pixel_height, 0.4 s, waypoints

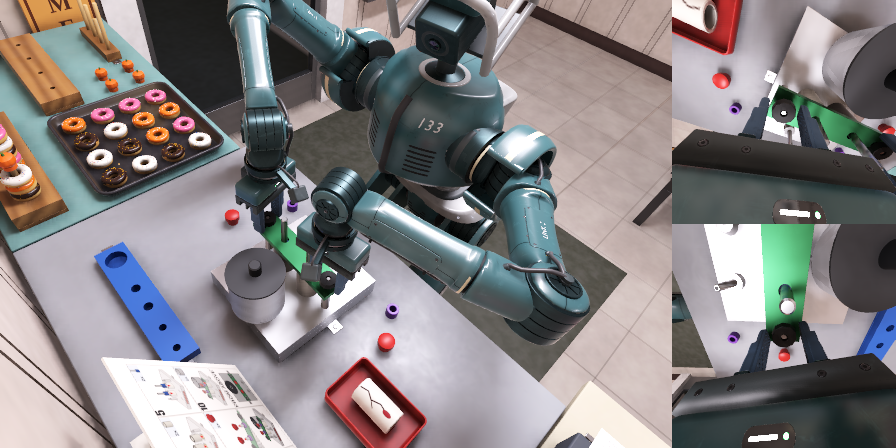R -76 639 544, -1 100 0, -55 0 -84, 41. L 40 639 413, 0 100 -1, -81 0 59, 40. Base. Camera 771, 6 76 64, 100 -8 0

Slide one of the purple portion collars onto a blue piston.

R267213141501501499503 L327275141500501500504 B500500500
